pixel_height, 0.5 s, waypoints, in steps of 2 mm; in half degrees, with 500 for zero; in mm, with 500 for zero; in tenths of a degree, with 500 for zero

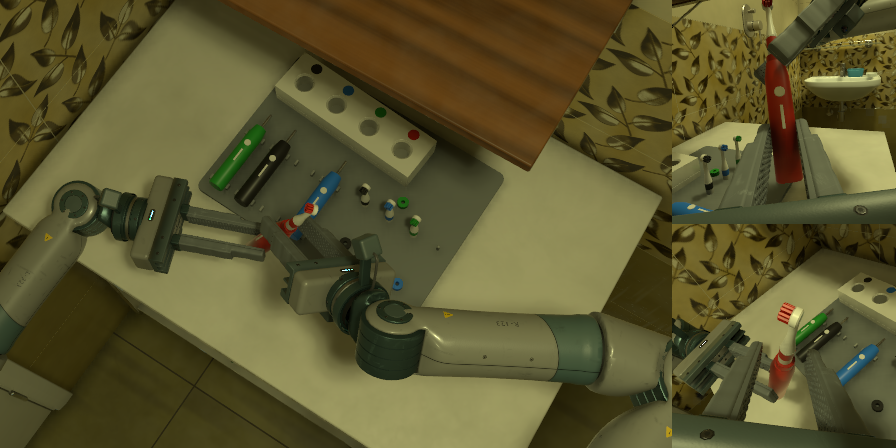R -66 1058 383, -48 53 70, 86 46 24, 46. L -110 1129 385, 98 -2 -20, -20 -8 -98, 26. Base. Camera 2109, 0 94 34, 100 0 0

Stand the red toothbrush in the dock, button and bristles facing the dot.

R242251544523458494500 L228263519473541489474 B500500500
